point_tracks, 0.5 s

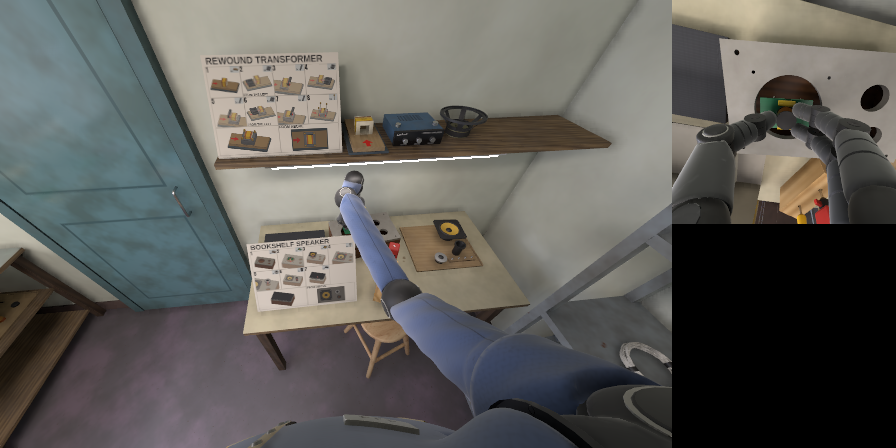R 73 6 1151, 0 70 72, 97 -17 17, 19, tips 0 -21 177, 15 20 178, -15 21 178. Base. Head -5 45. Camera 1751, 0 -70 -71
0: (351.4, 205.7, 1.065)
1: (346.2, 225.0, 1.148)
2: (354.0, 223.6, 1.154)
3: (0.000, -0.021, 0.177)
4: (0.015, 0.020, 0.178)
5: (-0.015, 0.021, 0.178)
base: (0.000, 0.000, 0.000)
head: (-0.095, 0.789)

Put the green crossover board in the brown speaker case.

0: (352.2, 210.7, 1.089)
1: (348.5, 229.0, 1.174)
2: (353.3, 228.1, 1.178)
3: (0.000, -0.019, 0.176)
4: (0.015, 0.019, 0.177)
5: (-0.015, 0.019, 0.177)
